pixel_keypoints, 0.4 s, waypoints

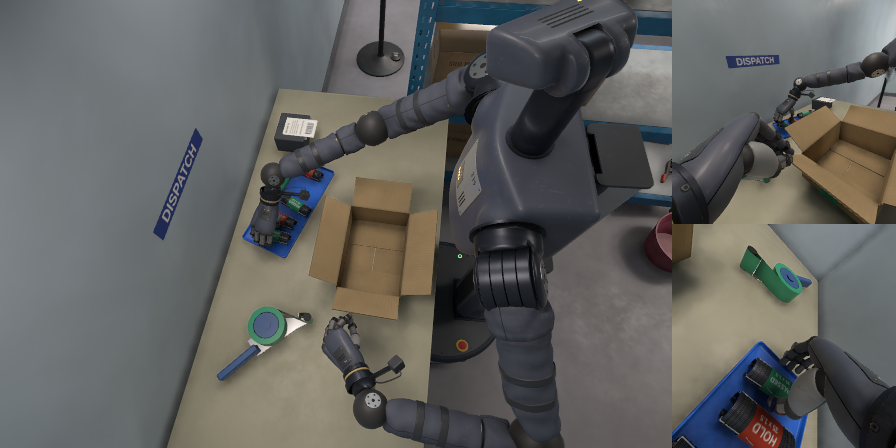R -203 31 1233, -3 39 92, -31 87 -38, 50, tips 15 14 124, 21 79 125, 4 79 125, -12 80 122, -28 82 109. L 31 237 938, 17 -29 94, 78 62 5, 0, tips 15 -42 124, 21 -51 126, 4 -49 125, -12 -51 122, -28 -53 110. Base. Camera 1164, -7 -42 -91

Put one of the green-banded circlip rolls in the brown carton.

R433495514442501514433533512t500500500i500501500m500500500r500500500l500501500 L504686500t500498499i499503499m500501499r500500500l500500500 B500500500
